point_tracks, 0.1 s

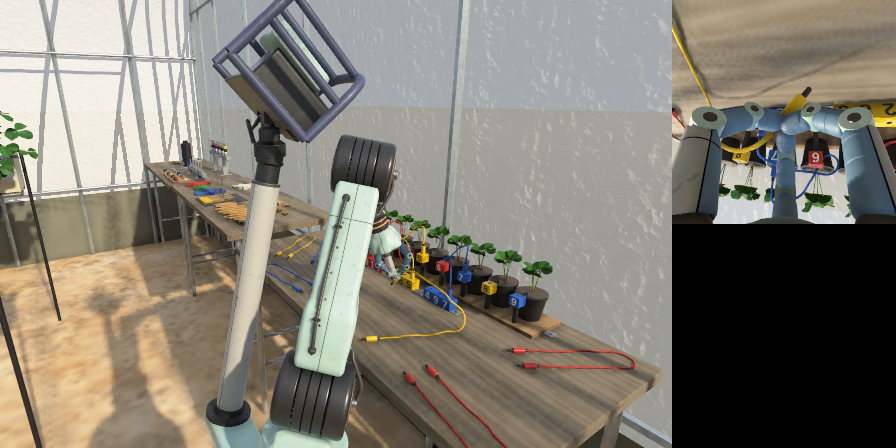R 171 142 1100, 39 87 29, 16 -37 91, 0, tips 0 -9 133, 5 3 130, -7 6 134. Base. Camera 561, -1 -95 -30
0: (381.9, 237.2, 1.066)
1: (397.4, 277.0, 1.091)
2: (397.5, 273.3, 1.110)
3: (0.000, -0.009, 0.133)
4: (0.005, 0.003, 0.130)
5: (-0.007, 0.006, 0.134)
base: (0.000, 0.000, 0.000)

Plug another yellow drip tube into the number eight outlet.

0: (372.5, 230.5, 1.124)
1: (394.8, 266.8, 1.134)
2: (393.9, 263.2, 1.161)
3: (0.000, 0.008, 0.120)
4: (-0.011, -0.006, 0.115)
5: (0.014, -0.008, 0.113)
